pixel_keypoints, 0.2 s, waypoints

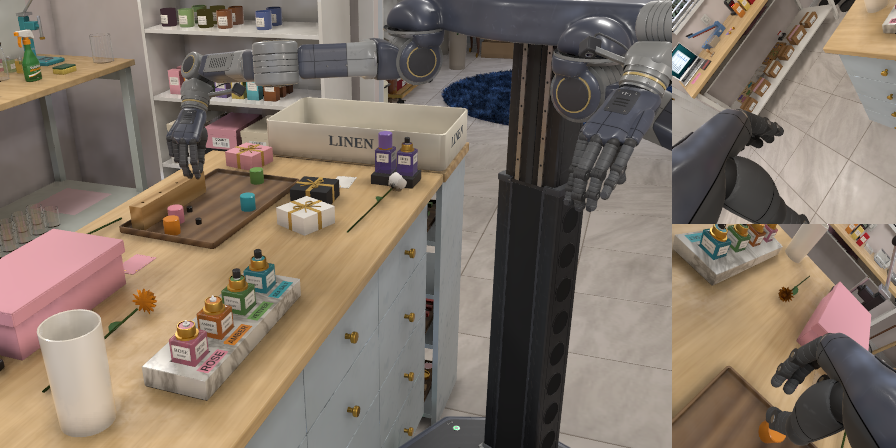R -318 -123 1720, 3 92 39, -22 39 -90, 20, tips 15 29 124, 24 64 126, 6 65 126, -10 40 66, -22 39 60. L 362 -51 1041, 3 91 41, 75 -29 59, 96, tips 15 12 123, 21 -106 124, 4 -106 125, -13 -107 122, -28 -104 102. Base. Camera 737, -3 -91 -40

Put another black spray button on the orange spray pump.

R353361533362430534355440531t500500500i500500500m500500500r500500499l500500500 L768317500 B500500500
